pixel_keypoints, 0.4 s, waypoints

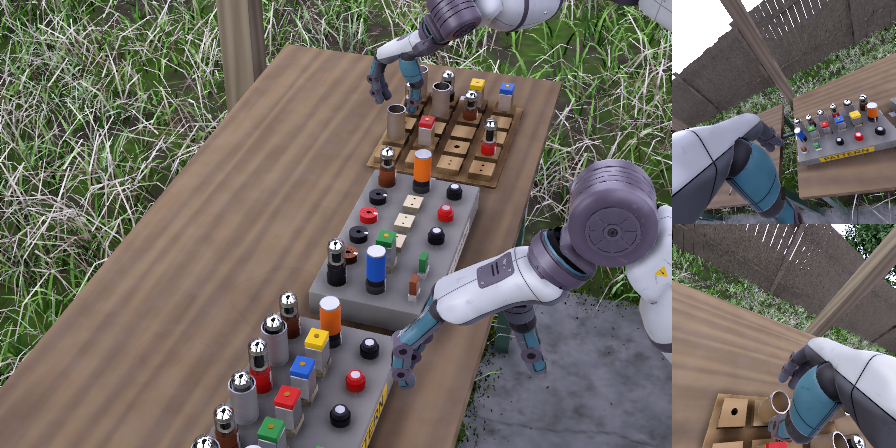R 126 -257 1929, 2 79 61, -73 -40 56, 55, tips 21 20 153, 34 96 155, 9 96 155. L 150 154 1034, 2 79 61, 100 -2 -1, 119, tips 22 14 152, 30 -130 154, 6 -130 154. Base. Camera 1062, -2 -79 -61

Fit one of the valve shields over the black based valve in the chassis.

R562254510569336514551324506t500514500i500486500m500485500 L641583500 B500500500
